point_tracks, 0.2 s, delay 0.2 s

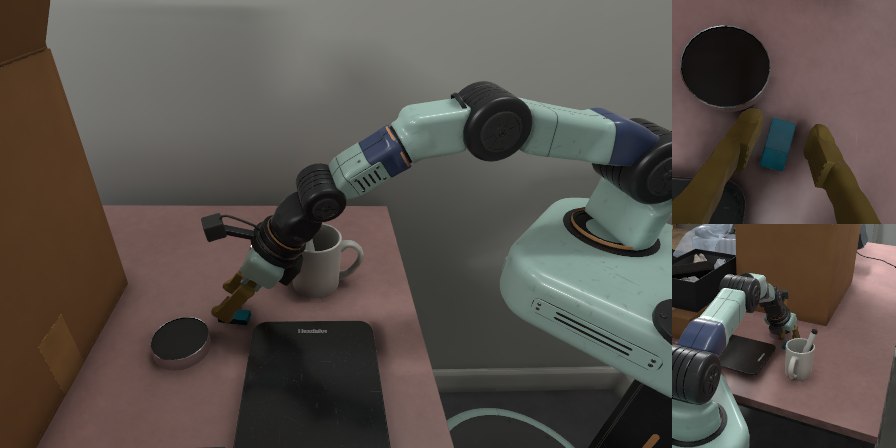R -152 106 595, -60 64 49, 8 -55 83, 36. Camera 464, 3 -83 -55
0: (273.2, 246.0, 0.536)
1: (223.6, 311.2, 0.571)
2: (235.1, 283.8, 0.618)

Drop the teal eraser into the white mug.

0: (273.9, 258.0, 0.550)
1: (225.4, 321.0, 0.585)
2: (236.5, 293.4, 0.632)
